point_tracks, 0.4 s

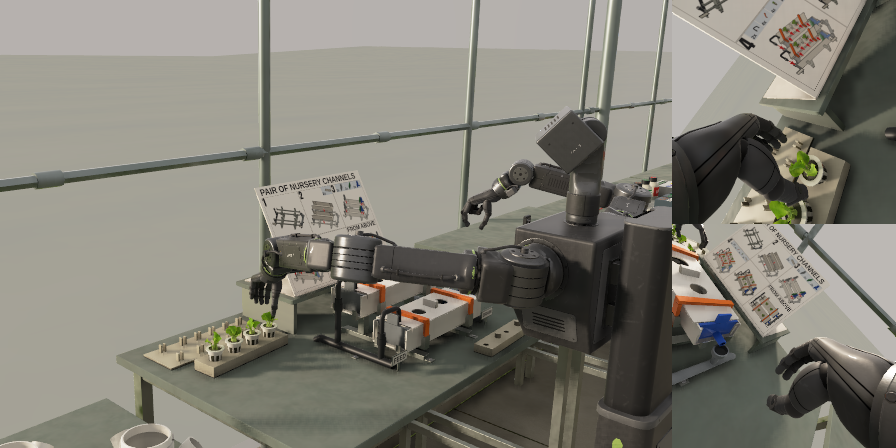R 403 1 2062, -15 95 28, -92 -24 32, 27, tips 12 19 104, 20 59 106, 6 60 106, -8 34 56, -18 33 50. L -165 202 1748, -10 96 27, 37 29 -89, 58, tips 12 -4 104, 17 -75 105, 4 -75 105, -10 -75 102, -23 -76 91. Base. Camera 1545, 2 -97 -24
0: (482.2, 183.5, 2.028)
1: (481.6, 225.2, 2.055)
2: (465.7, 221.3, 2.070)
3: (0.012, 0.019, 0.104)
4: (0.020, 0.059, 0.106)
5: (0.006, 0.060, 0.106)
6: (-0.008, 0.034, 0.056)
7: (-0.018, 0.033, 0.050)
10: (272.1, 258.8, 1.716)
11: (272.8, 311.0, 1.714)
12: (263.8, 298.7, 1.783)
13: (0.012, -0.004, 0.104)
14: (0.017, -0.075, 0.105)
15: (0.004, -0.075, 0.105)
16: (-0.010, -0.075, 0.102)
17: (-0.023, -0.076, 0.091)
base: (0.000, 0.000, 0.000)

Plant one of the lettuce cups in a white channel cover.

0: (482.2, 183.5, 2.029)
1: (481.6, 225.2, 2.055)
2: (465.7, 221.3, 2.070)
3: (0.012, 0.020, 0.104)
5: (0.006, 0.059, 0.106)
6: (-0.008, 0.034, 0.055)
10: (271.5, 268.8, 1.723)
11: (272.1, 320.9, 1.720)
12: (263.2, 308.2, 1.789)
13: (0.013, -0.004, 0.104)
17: (-0.023, -0.077, 0.092)
